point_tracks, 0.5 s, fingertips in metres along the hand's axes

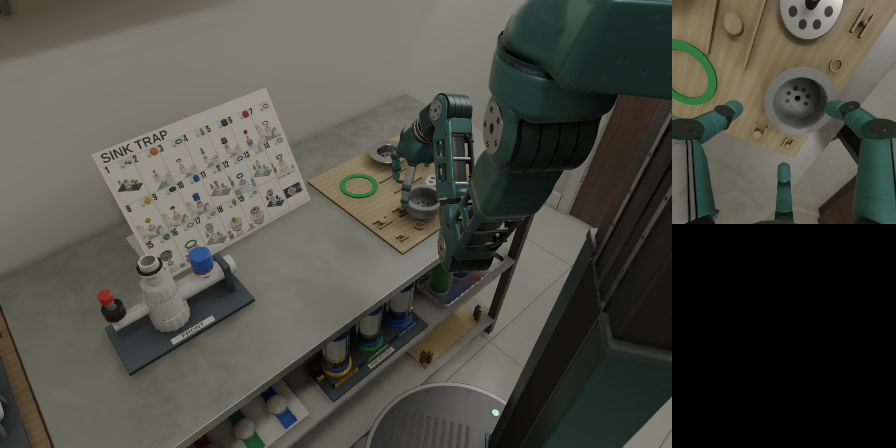R 184 -86 1100, 1 74 67, 58 54 -61, 107, tips 0 -62 152, 54 31 152, -54 31 152. Base. Camera 783, -2 -73 -68
0: (418.5, 143.2, 1.020)
1: (395.3, 173.8, 1.139)
2: (432.1, 200.6, 1.062)
3 thumb: (0.000, -0.062, 0.152)
4 index: (0.054, 0.031, 0.152)
5 middle: (-0.054, 0.031, 0.152)
base: (0.000, 0.000, 0.000)

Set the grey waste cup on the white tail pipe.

0: (429.7, 146.3, 1.036)
1: (407.6, 175.2, 1.158)
2: (441.8, 203.3, 1.076)
3 thumb: (0.000, -0.063, 0.152)
5 middle: (-0.054, 0.032, 0.152)
